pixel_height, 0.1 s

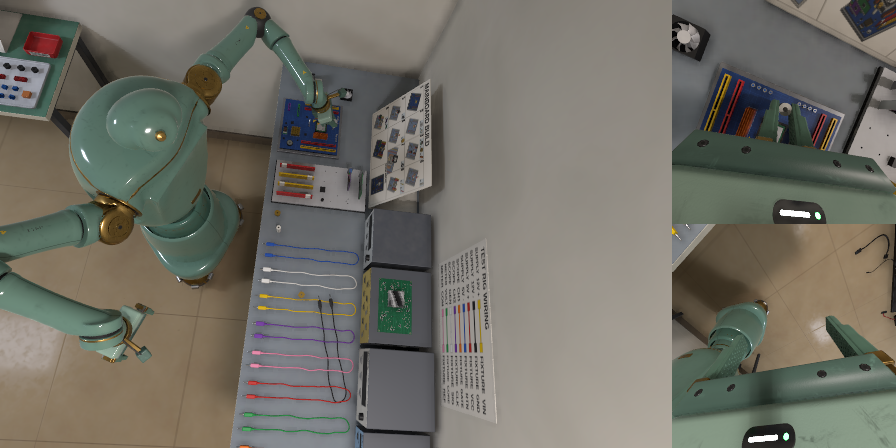R -359 1095 45, 0 100 0, -40 0 -92, 110. L 176 1297 845, 46 89 5, 11 0 -99, 15. Base. Camera 1371, 13 94 31, 99 -14 0

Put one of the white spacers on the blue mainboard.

R135333276 L332122068500500500495 B500500500
